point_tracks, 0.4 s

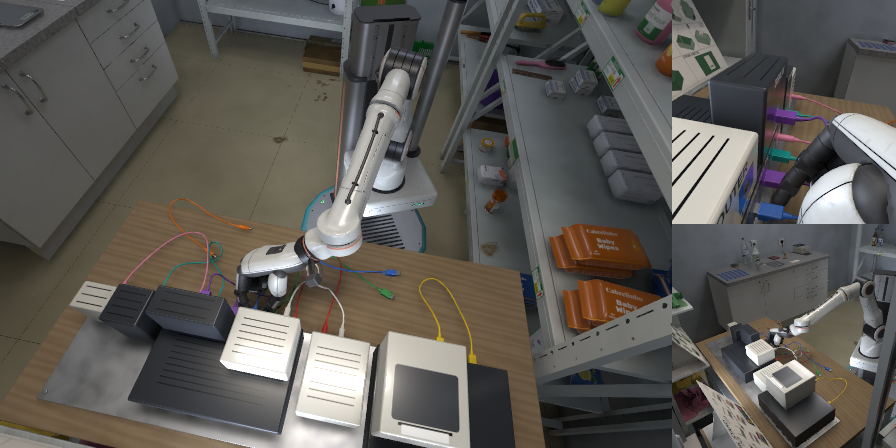R -191 199 778, -27 85 45, -95 -32 4, 4, tips 20 48 176, 24 84 179, 9 64 89, -14 61 79, -31 59 72. Base. Camera 810, 5 -57 -82
0: (262.5, 267.1, 0.724)
1: (258.6, 309.2, 0.778)
2: (249.0, 305.8, 0.779)
3: (0.020, 0.048, 0.176)
4: (0.024, 0.084, 0.179)
5: (0.009, 0.064, 0.089)
6: (-0.014, 0.061, 0.079)
7: (-0.031, 0.059, 0.072)
base: (0.000, 0.000, 0.000)

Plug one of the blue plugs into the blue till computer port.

0: (264.3, 261.6, 0.733)
1: (262.4, 303.2, 0.789)
2: (251.0, 299.7, 0.790)
3: (0.020, 0.045, 0.176)
4: (0.023, 0.089, 0.179)
5: (0.009, 0.062, 0.093)
6: (-0.014, 0.059, 0.082)
7: (-0.030, 0.057, 0.075)
